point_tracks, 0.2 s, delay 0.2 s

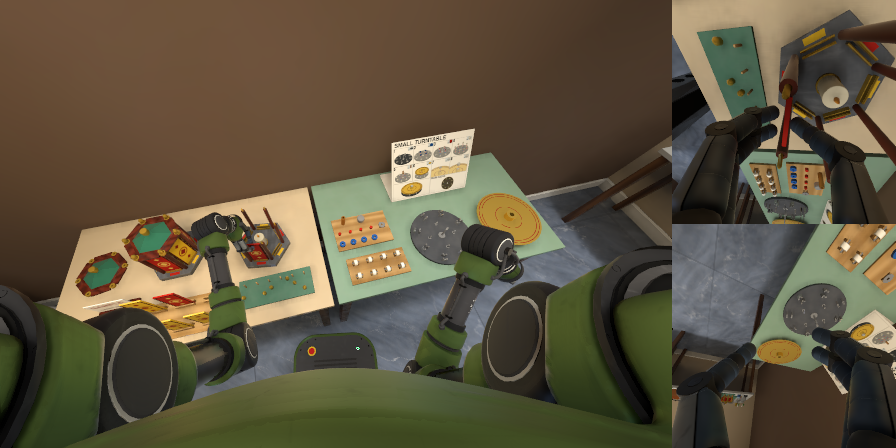R 437 122 694, 28 17 94, -75 -58 33, 61, tips 0 -40 145, 12 38 147, -12 38 147. L -336 79 921, 17 56 81, -7 -81 58, 12, tips 0 15 145, 12 -14 147, -12 -14 147. Base. Head -3 60. Camera 1823, 0 -50 -87
0: (499.8, 264.4, 0.581)
1: (498.0, 273.8, 0.681)
2: (471.4, 256.2, 0.707)
3: (0.000, -0.040, 0.145)
4: (0.012, 0.038, 0.147)
5: (-0.012, 0.038, 0.147)
10: (232.2, 226.4, 0.823)
11: (249.0, 239.9, 0.930)
12: (247.8, 247.0, 0.911)
13: (0.000, 0.015, 0.145)
14: (0.012, -0.014, 0.147)
15: (-0.012, -0.014, 0.147)
base: (0.000, 0.000, 0.000)
head: (-0.054, 1.049)

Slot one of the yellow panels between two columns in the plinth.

0: (499.9, 264.5, 0.581)
1: (498.1, 273.9, 0.681)
2: (471.4, 256.2, 0.707)
4: (0.012, 0.039, 0.147)
5: (-0.012, 0.039, 0.147)
10: (206.2, 235.9, 0.740)
11: (229.8, 247.6, 0.849)
12: (228.0, 258.5, 0.824)
13: (0.000, 0.021, 0.145)
14: (0.012, -0.020, 0.147)
15: (-0.012, -0.020, 0.147)
